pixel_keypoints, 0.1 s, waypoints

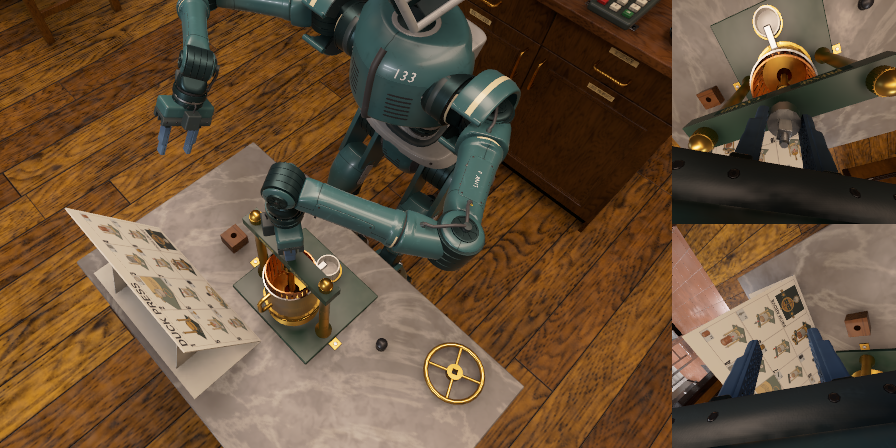R -359 -170 1138, -39 72 57, 73 -13 67, 50. L -93 43 1008, -4 50 86, 19 85 -49, 34. Base. Camera 1178, 4 -51 -86

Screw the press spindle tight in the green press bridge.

R352316499324386499354384499 L450483500455546501450515498 B500500500
